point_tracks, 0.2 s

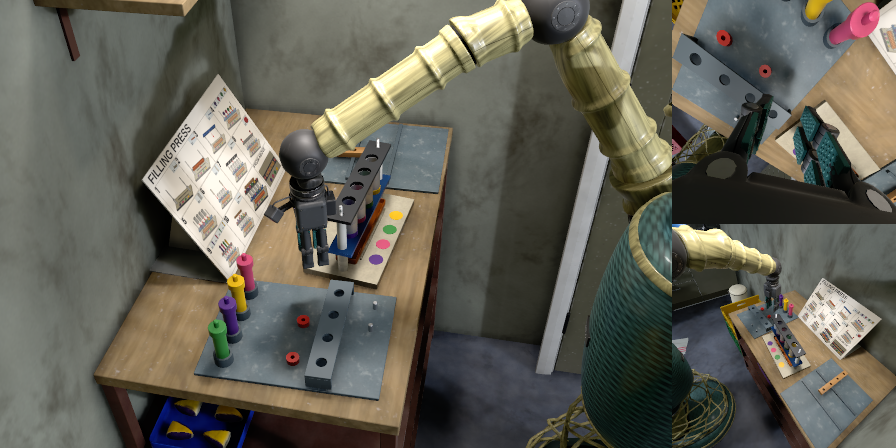R -45 51 1429, 5 75 66, -19 -64 74, 39. Camera 1140, -3 -75 -66
0: (307.7, 201.9, 1.350)
1: (314.8, 259.4, 1.407)
2: (309.6, 239.0, 1.451)

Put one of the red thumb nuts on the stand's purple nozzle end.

0: (301.5, 229.0, 1.354)
1: (306.0, 285.6, 1.410)
2: (305.3, 264.0, 1.455)
